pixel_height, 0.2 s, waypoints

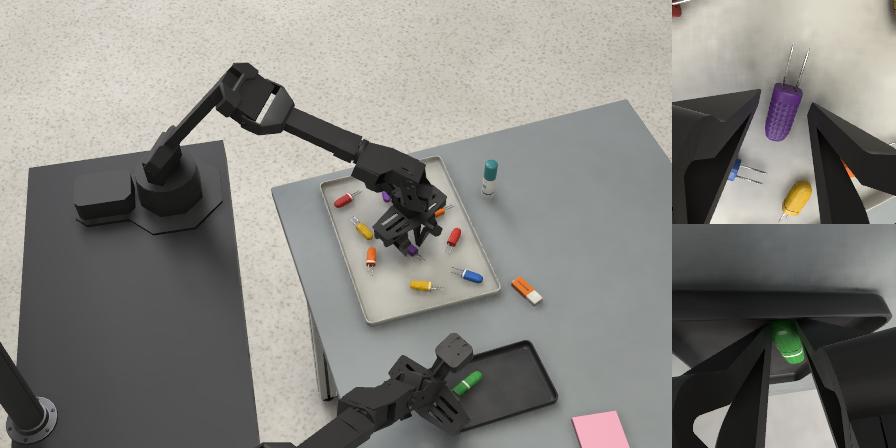R 135 1413 723, 46 80 39, -65 0 76, 17. L 83 1411 1041, 0 100 0, -77 0 -64, 33. Camera 1433, -3 79 61, 100 4 0

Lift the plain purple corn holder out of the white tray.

R449395019500500500515 L409246017
